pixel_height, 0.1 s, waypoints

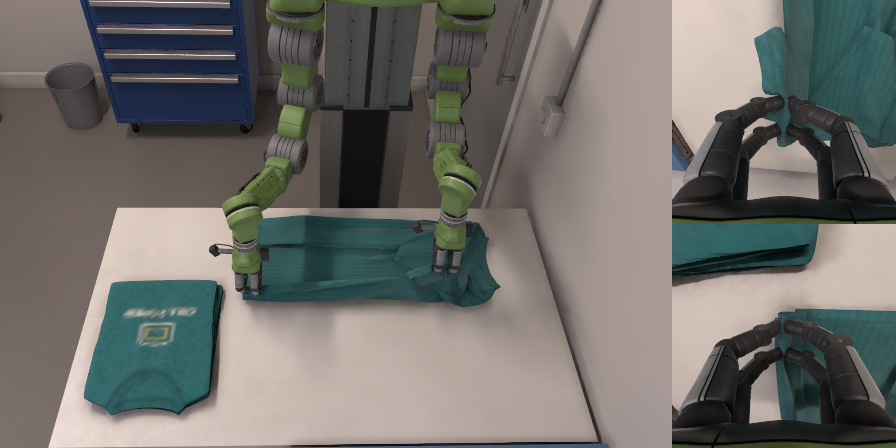R -180 1283 915, 1 99 -11, 4 11 99, 0, tips 18 -8 145, 18 7 143, -18 8 144, -18 -8 144. L 297 1189 921, 0 99 -12, 5 12 99, 0, tips 19 9 144, 18 -7 143, -18 -8 144, -18 8 144. Base. Camera 1336, 2 75 66, 100 -3 0

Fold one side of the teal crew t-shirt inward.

R250284051493500500500t500529480i500461470m500461470r500541468 L441259137498500500500t500471480i500538471m500541469r500459469 B500500500
